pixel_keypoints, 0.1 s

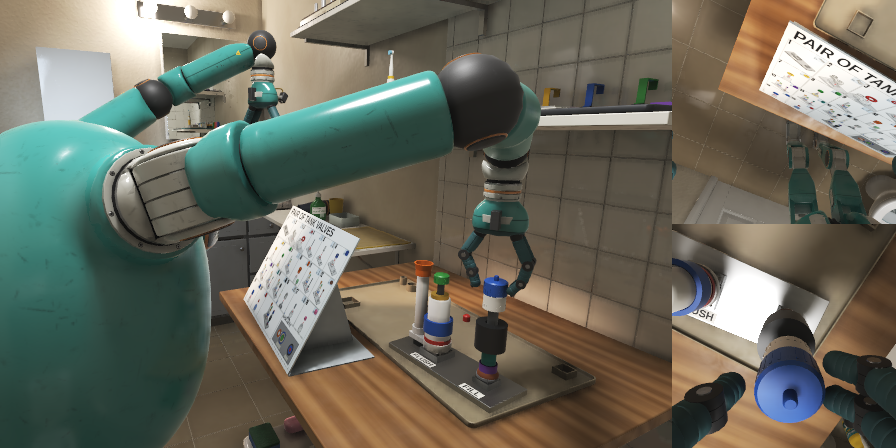R 279 102 746, -1 98 20, 85 11 -51, 46, tips 0 -32 146, 12 31 147, -12 31 146. L -186 -212 1099, -1 98 20, 76 14 -64, 126, tips 0 75 145, 12 -74 147, -12 -74 147. Base. Camera 463, 1 -98 -21

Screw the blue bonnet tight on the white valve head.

R662485499639584480674586519t500500500i500500500m500500500 L427305500
